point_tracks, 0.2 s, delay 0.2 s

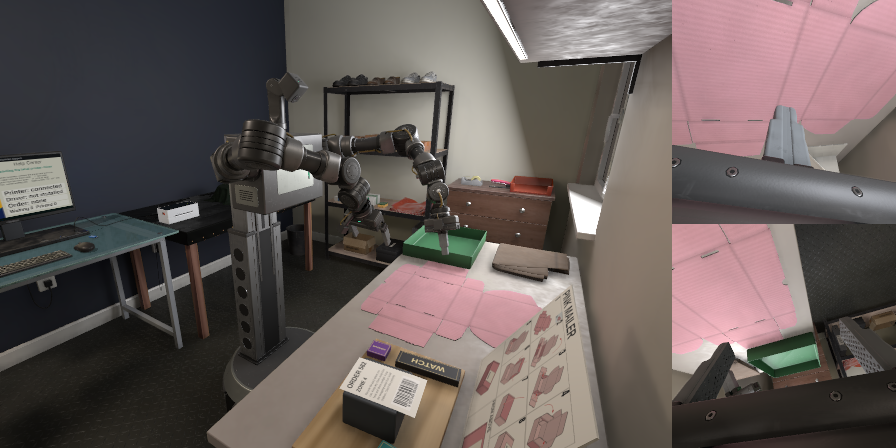R 115 42 1106, 30 64 71, -81 -22 55, 110. L 383 97 1184, 11 99 -7, 83 -13 -54, 0. Base. Camera 1374, 0 -95 -31
0: (360.8, 211.7, 1.022)
1: (387.7, 240.8, 1.071)
2: (353.3, 231.3, 1.142)
10: (439.6, 216.7, 1.193)
11: (447.0, 250.3, 1.179)
12: (441.3, 250.8, 1.190)
base: (0.000, 0.000, 0.000)

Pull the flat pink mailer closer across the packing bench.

0: (364.5, 206.6, 1.023)
1: (392.0, 238.5, 1.056)
2: (355.3, 235.0, 1.123)
10: (439.5, 216.7, 1.193)
11: (447.0, 250.3, 1.179)
12: (441.2, 250.8, 1.190)
